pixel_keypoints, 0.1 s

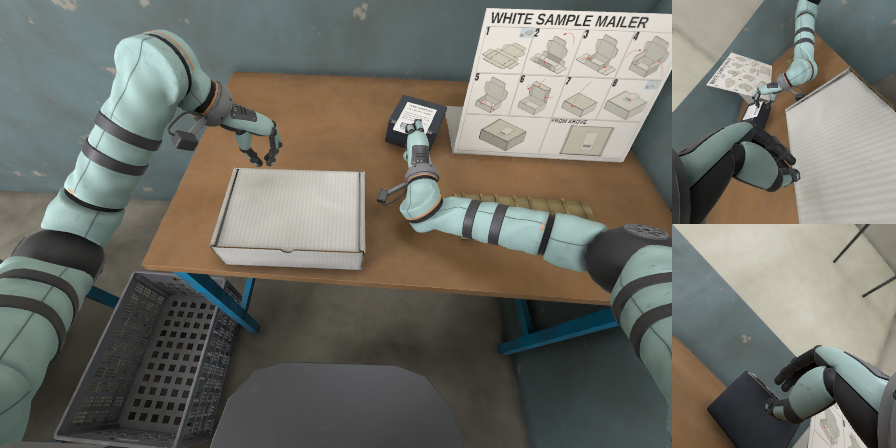R 168 -198 655, 5 -47 88, 2 -88 -48, 20, tips 13 22 104, 18 55 105, 4 55 105. L -132 -117 521, -4 54 84, -93 29 -23, 4, tips 13 -31 105, 18 -48 105, 4 -48 106. Base. Head 2 50. Camera 1335, 0 -52 -85

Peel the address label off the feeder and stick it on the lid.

R581384515570377510572355516t500504500i500495500m500495500 L413315499t500500500i500500500m500500500 B500500500
